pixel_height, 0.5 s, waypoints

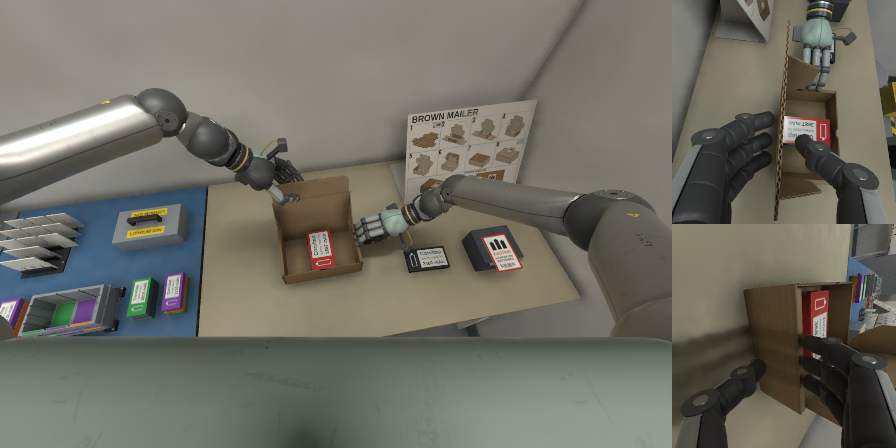R 83 744 375, -78 61 -16, -60 -79 -11, 35, tips 0 -27 145, 23 26 146, 0 25 146, -23 26 147. L -106 551 413, 59 81 9, 18 -3 -98, 22, tips 0 20 145, 23 -18 146, 0 -20 146, -23 -19 146. Base. Head 0 60. Camera 814, 0 87 50, 100 0 0

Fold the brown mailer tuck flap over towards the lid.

R362240058500500500499t500499500i500499500m500500500r500499500 L293192261518500504485t500491500i500509500m500507500r500507500 B500500500
